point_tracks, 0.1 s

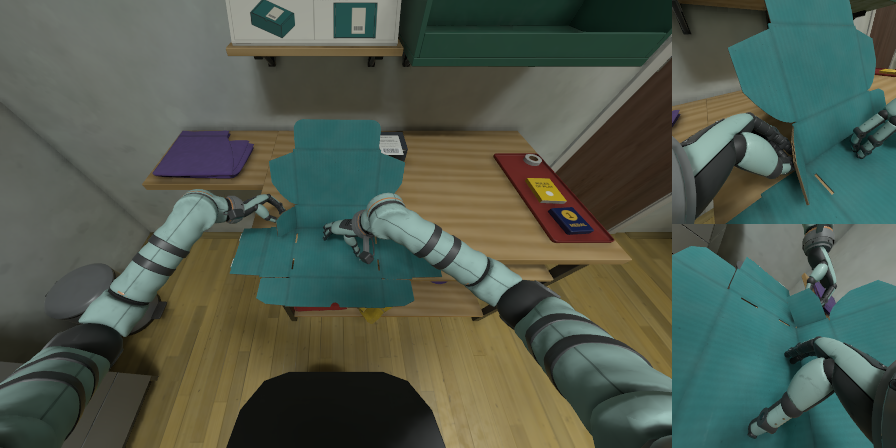R 15 57 607, 1 60 80, -84 -43 33, 81, tips 13 -12 103, 18 91 104, 4 90 104. L -147 -16 613, 65 54 54, -22 81 -55, 4, tips 12 -31 105, 17 -48 105, 3 -48 105. Base. Head 0 43. Camera 1313, 0 -60 -80
0: (341.1, 216.5, 0.511)
1: (356.5, 252.9, 0.591)
2: (325.1, 235.7, 0.624)
3: (0.013, -0.012, 0.103)
4: (0.018, 0.091, 0.104)
5: (0.004, 0.090, 0.104)
10: (243.3, 190.0, 0.548)
11: (279.8, 220.7, 0.606)
12: (282.8, 213.8, 0.619)
13: (0.012, -0.031, 0.105)
14: (0.017, -0.048, 0.105)
15: (0.003, -0.048, 0.105)
base: (0.000, 0.000, 0.000)
head: (0.001, 0.747)

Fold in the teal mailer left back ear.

0: (340.1, 217.9, 0.520)
1: (356.7, 254.2, 0.597)
2: (325.7, 237.7, 0.633)
3: (0.013, -0.012, 0.102)
4: (0.018, 0.091, 0.103)
5: (0.003, 0.093, 0.106)
10: (255.5, 196.9, 0.517)
11: (291.5, 223.1, 0.597)
12: (293.5, 214.8, 0.607)
